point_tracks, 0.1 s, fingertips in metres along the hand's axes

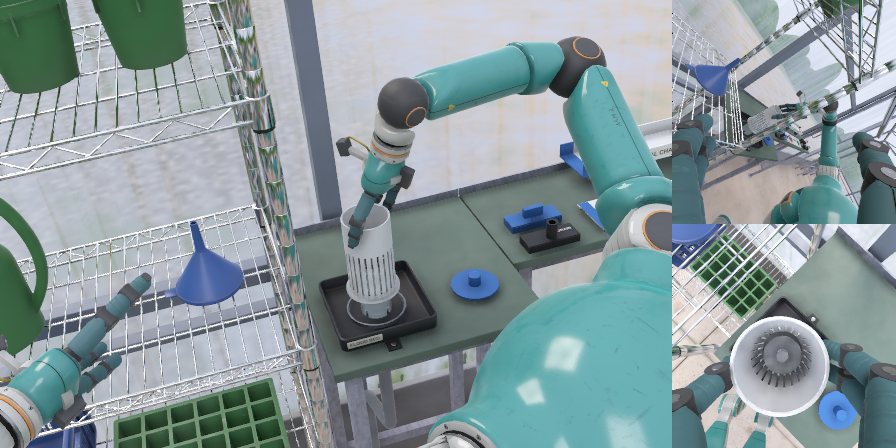R 51 -3 1202, -18 71 68, 46 -55 70, 72, tips 0 -49 146, 12 40 147, -12 40 147. L -243 113 837, 44 -46 77, 45 -63 -63, 126, tips 0 75 145, 12 -74 147, -12 -74 147. Base. Camera 858, -12 -82 -55
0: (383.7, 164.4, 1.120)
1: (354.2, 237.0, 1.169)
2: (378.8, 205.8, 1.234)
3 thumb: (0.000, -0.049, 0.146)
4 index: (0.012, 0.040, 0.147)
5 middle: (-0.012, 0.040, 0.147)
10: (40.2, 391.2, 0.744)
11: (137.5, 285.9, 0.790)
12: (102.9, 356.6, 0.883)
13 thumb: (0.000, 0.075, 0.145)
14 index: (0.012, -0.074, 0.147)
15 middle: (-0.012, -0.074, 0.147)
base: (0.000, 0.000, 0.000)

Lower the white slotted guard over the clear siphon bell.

0: (385.4, 180.7, 1.136)
1: (358.2, 249.1, 1.190)
2: (378.5, 222.5, 1.245)
3 thumb: (0.000, -0.027, 0.144)
4 index: (0.012, 0.021, 0.144)
5 middle: (-0.012, 0.022, 0.144)
10: (40.4, 391.4, 0.744)
11: (137.7, 286.1, 0.790)
12: (103.0, 356.7, 0.883)
